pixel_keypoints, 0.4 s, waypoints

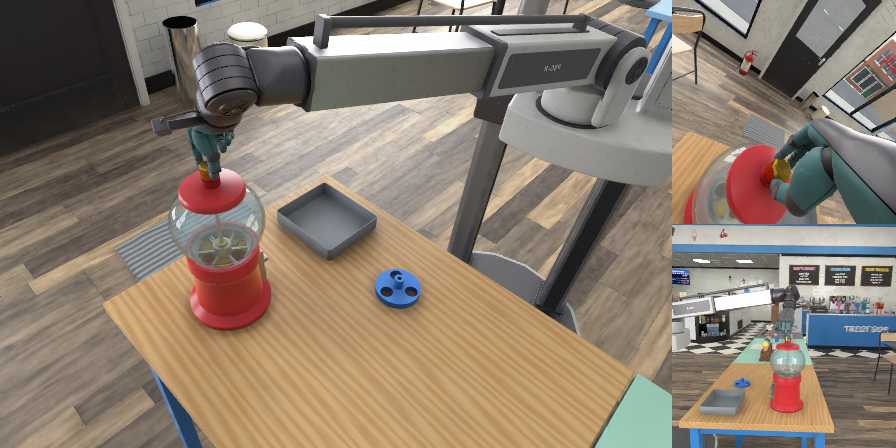R -210 -95 801, -3 73 68, -48 -61 63, 19, tips 13 30 121, 24 65 123, 5 64 122, -8 30 75, -17 31 66. Base. Camera 835, 3 -73 -68

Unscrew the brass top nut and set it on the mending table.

R362314499381415511367410487t506530486i497482495m501486494r500498494l501498493 B500500500
